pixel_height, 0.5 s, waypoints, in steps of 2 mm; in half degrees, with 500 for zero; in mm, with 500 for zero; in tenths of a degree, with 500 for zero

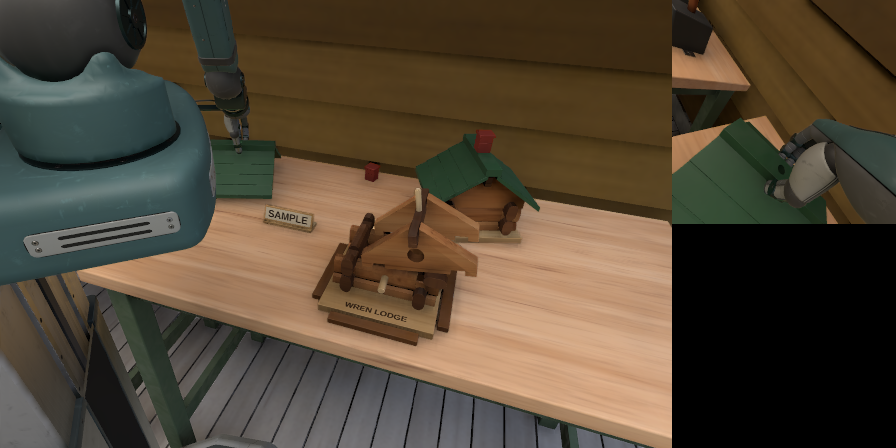R -236 444 988, 2 100 8, -3 -8 100, 25, tips 16 26 124, 22 66 125, 5 66 126. Base. Camera 1375, 1 57 82, 100 -2 0

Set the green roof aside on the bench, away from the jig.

R240149458499500499485t502532487i499479493m499488495
